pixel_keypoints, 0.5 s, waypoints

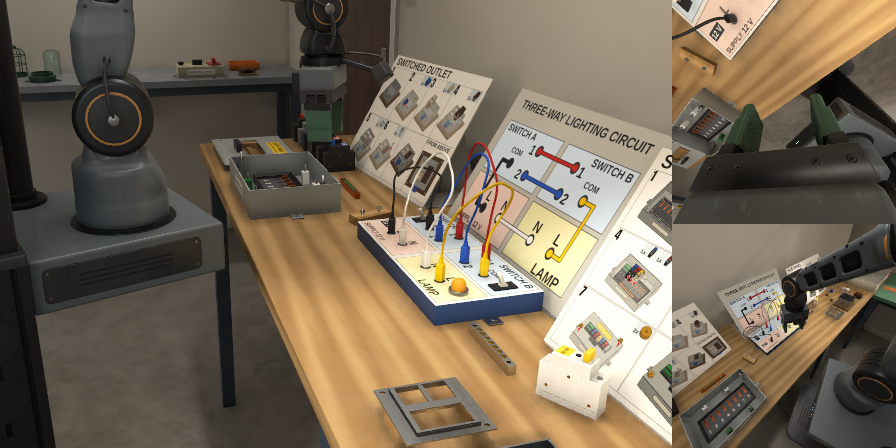R -17 -153 1151, 3 94 34, -24 33 -91, 60. Base. Camera 492, 1 -94 -35

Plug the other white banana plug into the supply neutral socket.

done
